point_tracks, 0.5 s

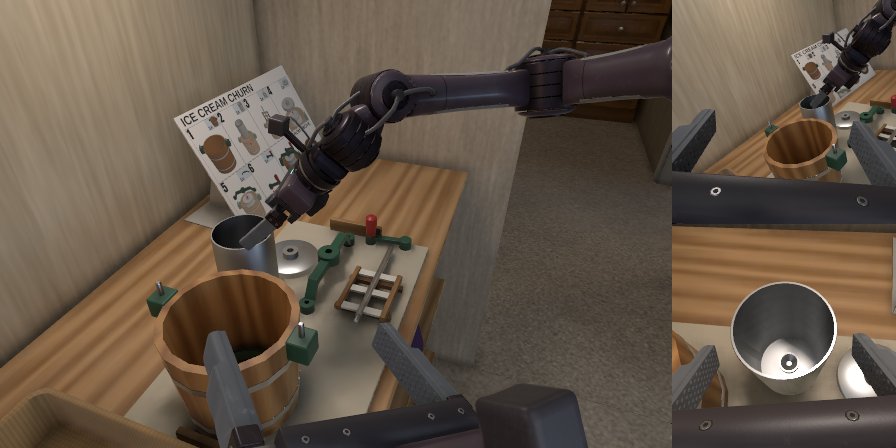R -120 -7 753, -68 52 52, 20 -55 81, 110. L -15 80 296, -43 -44 79, 86 7 50, 110. Camera 615, -2 -83 -56
0: (309.1, 176.5, 0.690)
1: (246.9, 242.3, 0.700)
2: (273.3, 198.2, 0.806)
10: (418.6, 530.3, 0.201)
11: (393.1, 342.9, 0.329)
12: (209.8, 357.1, 0.263)

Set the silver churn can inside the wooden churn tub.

0: (287.1, 196.1, 0.717)
1: (227.7, 259.2, 0.727)
2: (255.7, 214.4, 0.832)
10: (417.6, 530.5, 0.201)
11: (392.5, 343.1, 0.329)
12: (209.1, 357.3, 0.264)
